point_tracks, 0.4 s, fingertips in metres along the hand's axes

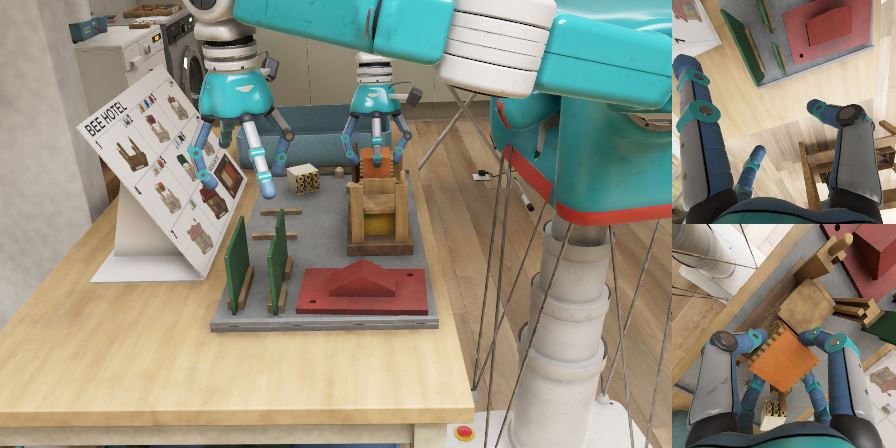R 71 -116 1064, 4 96 26, -100 3 5, 53, tips 0 -33 123, 29 0 123, 0 34 123, -33 0 123. L -111 -62 740, 4 89 45, 91 -22 34, 68, tips 0 41 123, 95 0 110, 0 -41 123, -96 0 109. Base. Camera 515, -4 -89 -45
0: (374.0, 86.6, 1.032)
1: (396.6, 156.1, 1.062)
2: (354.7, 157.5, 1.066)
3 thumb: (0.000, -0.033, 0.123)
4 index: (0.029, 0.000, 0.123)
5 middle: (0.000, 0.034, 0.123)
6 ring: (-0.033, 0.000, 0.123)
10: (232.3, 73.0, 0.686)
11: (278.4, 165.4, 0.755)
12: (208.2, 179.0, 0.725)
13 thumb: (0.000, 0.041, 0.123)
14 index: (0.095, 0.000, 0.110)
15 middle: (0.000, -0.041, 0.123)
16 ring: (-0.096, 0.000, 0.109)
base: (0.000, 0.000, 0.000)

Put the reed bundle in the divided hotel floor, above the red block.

0: (374.4, 97.6, 1.041)
1: (392.4, 166.5, 1.071)
2: (359.3, 167.5, 1.073)
3 thumb: (0.000, -0.023, 0.120)
4 index: (0.016, 0.000, 0.119)
5 middle: (0.000, 0.020, 0.119)
6 ring: (-0.018, 0.000, 0.119)
10: (232.4, 72.9, 0.686)
11: (278.6, 165.3, 0.755)
12: (208.2, 179.0, 0.725)
14 index: (0.096, 0.000, 0.108)
15 middle: (0.000, -0.042, 0.123)
